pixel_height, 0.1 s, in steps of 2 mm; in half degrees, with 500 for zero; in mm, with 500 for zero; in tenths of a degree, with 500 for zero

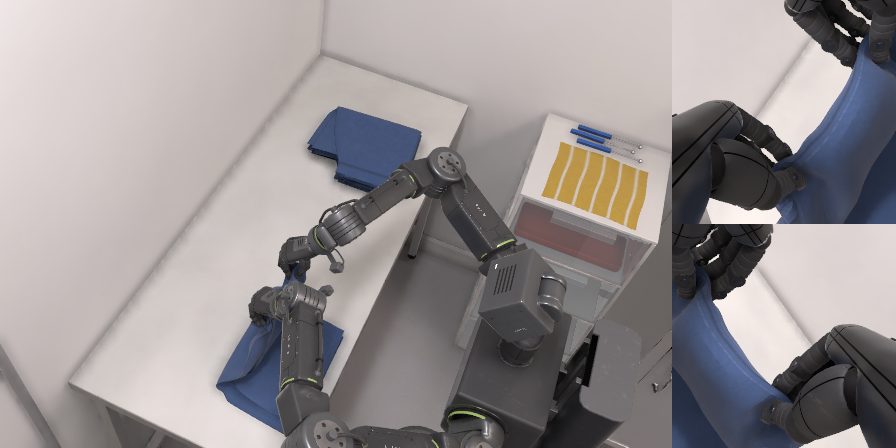R 14 1255 880, -1 100 0, -100 -1 6, 3, tips 14 31 104, 18 47 107, 3 46 107, -11 40 103, -23 40 92. L -30 1259 772, -1 100 0, 72 1 -69, 0, tips 17 -37 104, 18 -52 106, 2 -42 107, -11 -38 102, -23 -40 92. Base. Camera 2268, 7 77 63, 100 -9 0

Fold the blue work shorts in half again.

R291273506500500499497t506542470i497470483m502482490r500499499l500500500 L268315504500500500500t503461470i499528486m503516490l500500500 B488500501
